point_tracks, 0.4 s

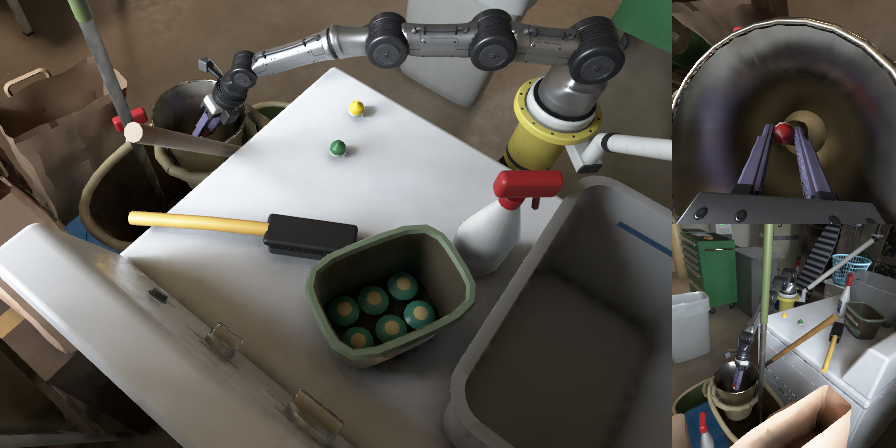R -311 -218 1210, -54 38 75, 65 -38 66, 28. Camera 1637, 5 -50 -86
0: (222.0, 102.0, 1.120)
1: (194.6, 133.3, 1.194)
2: (211.5, 127.9, 1.226)

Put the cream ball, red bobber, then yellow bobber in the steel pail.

0: (221.8, 102.6, 1.124)
1: (192.0, 134.5, 1.193)
2: (213.6, 127.6, 1.234)
